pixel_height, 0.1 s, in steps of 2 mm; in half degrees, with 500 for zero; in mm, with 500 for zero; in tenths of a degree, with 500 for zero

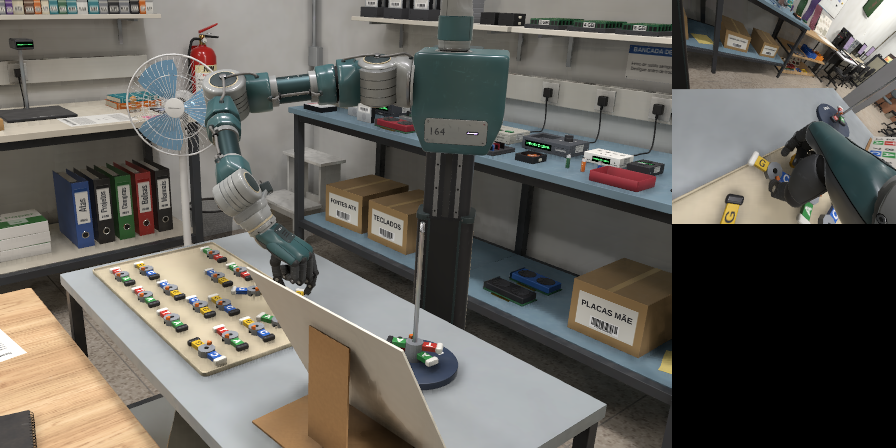R -71 561 1219, 2 100 8, 96 0 -27, 23, tips 15 20 125, 15 74 125, 6 44 74, -10 40 66, -22 39 59. Base. Camera 1457, 1 33 94, 100 -2 0

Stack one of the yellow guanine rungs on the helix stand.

R295294439500498500498t500502500i500499500m500500500r500500499l500500500 B500500500
